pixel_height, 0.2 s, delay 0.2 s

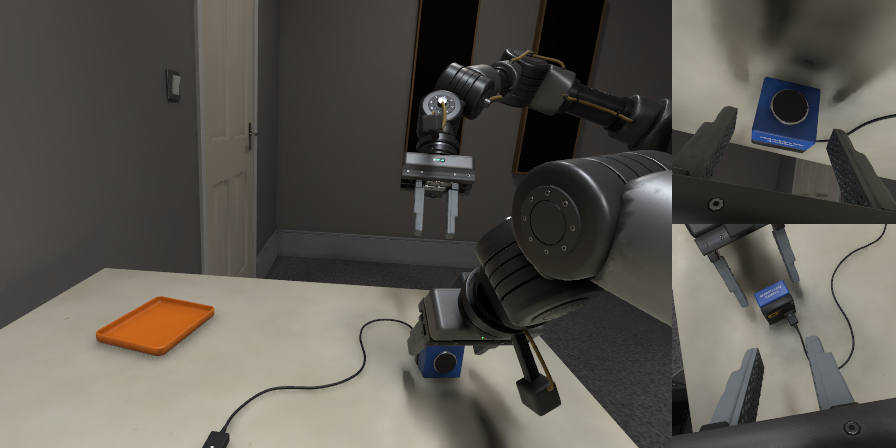R 157 145 572, -10 77 -63, -99 0 16, 36. L 154 260 436, -6 74 67, -100 1 -10, 74. Base. Camera 310, 1 25 97, 100 -6 0

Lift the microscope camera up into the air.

L439350029500500500498 B500500500
